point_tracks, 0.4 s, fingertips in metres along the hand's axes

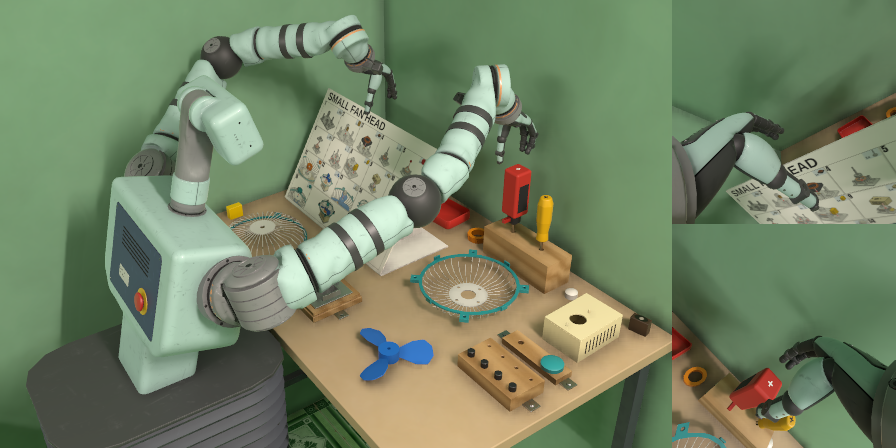R 362 -145 1577, 3 84 54, 81 -34 48, 60, tips 13 3 105, 20 75 105, 5 75 106. L 98 -269 1708, 5 84 54, -61 45 -65, 81, tips 13 10 103, 18 -89 104, 3 -90 105. Base. Camera 1006, -5 -84 -54
0: (518.0, 97.4, 1.513)
1: (498.3, 157.7, 1.558)
2: (525.5, 146.2, 1.597)
3 thumb: (0.013, 0.003, 0.105)
4 index: (0.020, 0.075, 0.105)
5 middle: (0.005, 0.075, 0.106)
10: (378.3, 49.1, 1.644)
11: (366.0, 109.4, 1.676)
12: (392.0, 93.6, 1.741)
13 thumb: (0.013, 0.010, 0.103)
14 index: (0.018, -0.089, 0.104)
15 middle: (0.003, -0.090, 0.105)
base: (0.000, 0.000, 0.000)

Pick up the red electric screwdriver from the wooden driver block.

0: (524.2, 103.3, 1.522)
1: (504.9, 163.0, 1.569)
2: (533.2, 151.8, 1.605)
5 middle: (0.005, 0.076, 0.106)
10: (377.9, 49.0, 1.644)
11: (365.6, 109.3, 1.676)
12: (391.7, 93.5, 1.741)
